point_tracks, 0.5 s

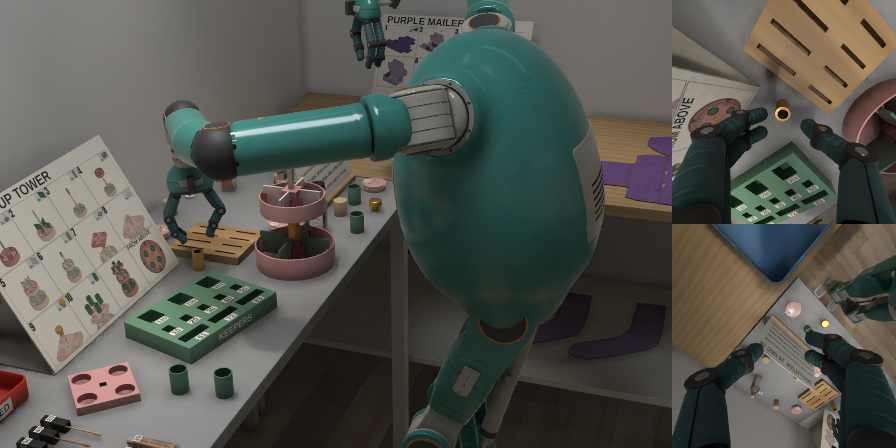R 69 -374 2218, 4 91 42, 42 37 -83, 46, tips 0 -32 145, 12 31 147, -12 31 147. L -276 16 1950, 5 91 42, 98 -13 17, 36, tips 0 27 145, 12 -26 146, -12 -26 147. Base. Camera 914, -4 -90 -42
0: (364.0, 3.0, 2.168)
1: (359.3, 53.2, 2.246)
2: (372.3, 59.8, 2.191)
3: (0.000, -0.032, 0.145)
4: (0.012, 0.031, 0.147)
5: (-0.012, 0.031, 0.147)
10: (188.5, 174.6, 1.899)
11: (209.2, 229.2, 1.954)
12: (180.8, 232.9, 1.945)
13: (0.000, 0.027, 0.145)
14: (0.012, -0.026, 0.146)
15: (-0.012, -0.026, 0.147)
base: (0.000, 0.000, 0.000)

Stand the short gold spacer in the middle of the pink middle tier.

0: (363.9, 3.2, 2.168)
1: (359.3, 53.4, 2.246)
2: (372.3, 60.0, 2.191)
10: (188.8, 179.3, 1.900)
11: (209.1, 233.8, 1.955)
12: (180.6, 237.4, 1.945)
15: (-0.012, -0.026, 0.146)
